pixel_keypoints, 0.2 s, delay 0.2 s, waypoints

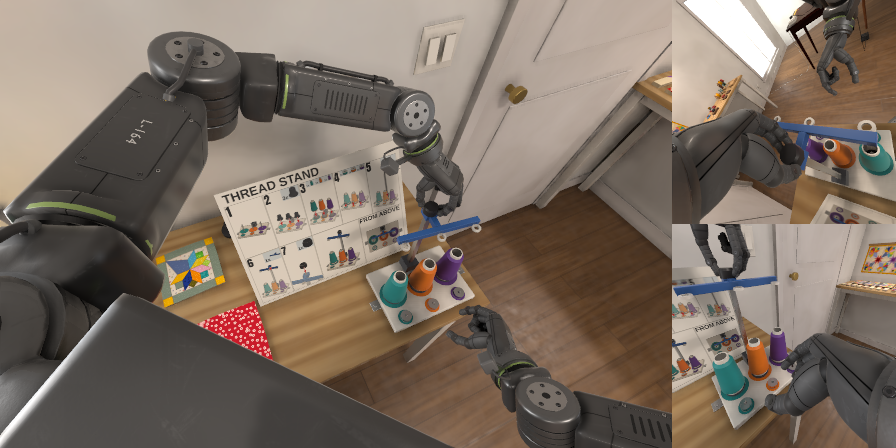R 231 186 580, -51 9 86, 62 -65 43, 24, tips 12 13 104, 12 64 105, 5 36 63, -8 34 55, -18 33 50. L 187 -35 597, -2 55 84, -92 -35 20, 23, tips 14 -20 104, 20 -57 105, 5 -55 105, -8 -34 52, -18 -33 47. Base. Head 23 56. Camera 744, 0 -56 -83

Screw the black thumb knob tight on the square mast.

R686667501616658503626634498t500501500i500500500m500500500r500500500l500500500 L615406500586461510606484488t500504500i500496500m500496500r500500501l500500501 B500500500
